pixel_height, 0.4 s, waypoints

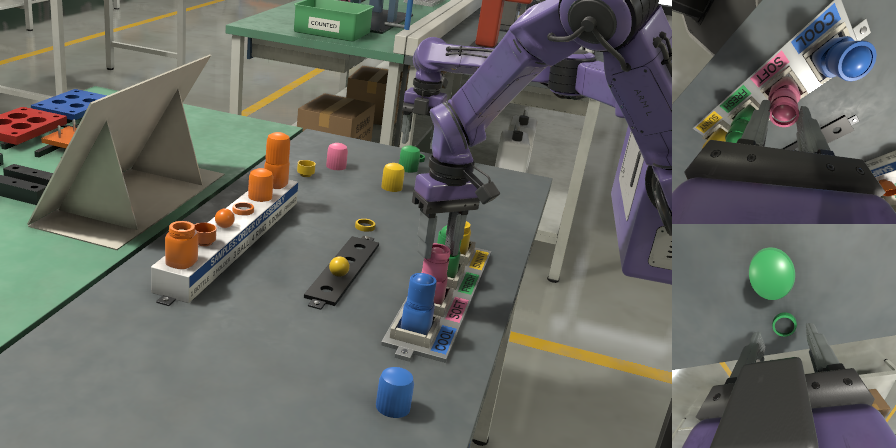R 263 631 1870, 0 100 0, -94 0 35, 61. L 218 569 1159, 0 100 0, -93 0 -37, 39. Base. Camera 682, 4 42 90, 100 -9 0

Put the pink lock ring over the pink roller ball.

R419139051 L437249107500500500515 B500500500
